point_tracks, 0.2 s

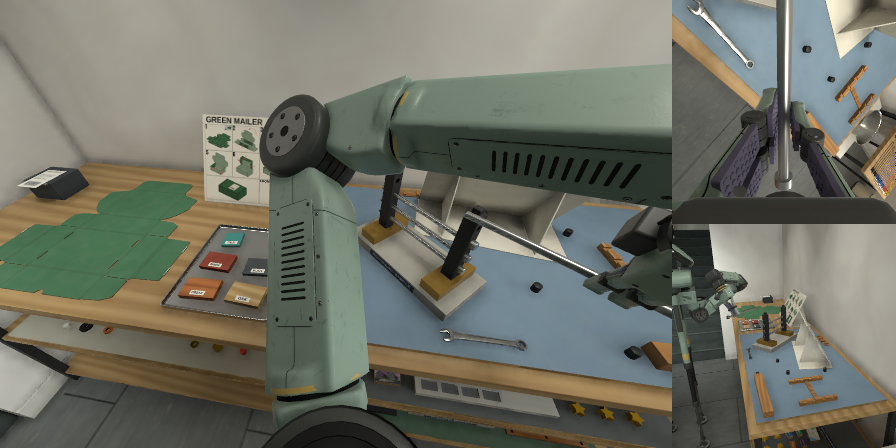R 338 72 306, 35 39 85, 65 -76 8, 10. Base. Camera 560, 0 -75 -66
0: (704.8, 253.4, 0.205)
1: (609.8, 292.6, 0.305)
2: (623.8, 272.9, 0.308)
base: (0.000, 0.000, 0.000)

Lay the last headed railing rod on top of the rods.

0: (716.2, 286.1, 0.215)
1: (626.5, 306.2, 0.317)
2: (637.0, 294.1, 0.317)
